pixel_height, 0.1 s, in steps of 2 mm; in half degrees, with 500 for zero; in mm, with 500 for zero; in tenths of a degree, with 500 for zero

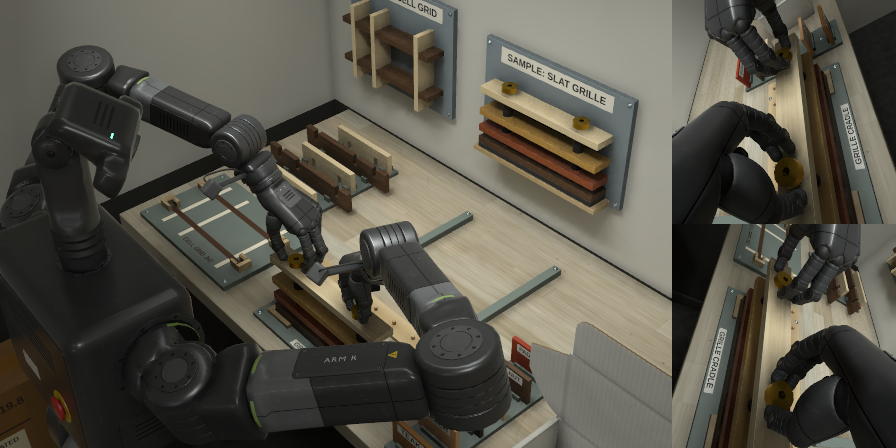R -22 1040 1143, 0 100 0, -33 0 94, 21, tips 16 30 124, 24 65 125, 6 66 125, -10 41 57, -22 41 51. L -127 1042 1278, 0 100 1, -84 -1 55, 36, tips 16 -22 124, 24 -72 126, 6 -72 125, -10 -40 66, -22 -39 60. Base. Camera 2040, -3 61 80, 100 6 0

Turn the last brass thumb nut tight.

R359309500500536500485t501513496i499495499m499490496r500501500l500500500 L295257500499464500499t500500500i500500500m500501500r500500500l500500500 B500500500
